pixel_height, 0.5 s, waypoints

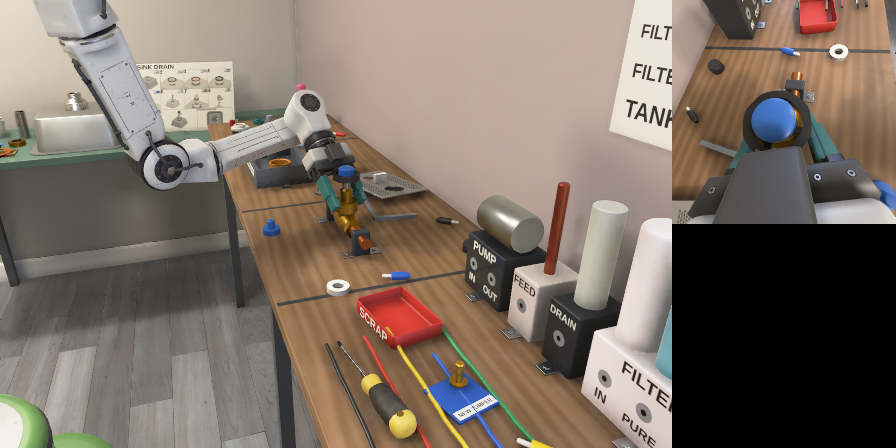R 18 416 1031, 40 71 -58, -83 0 -56, 57. Camera 497, -1 41 91, 100 1 0

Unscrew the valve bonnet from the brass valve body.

R346200081500567500500
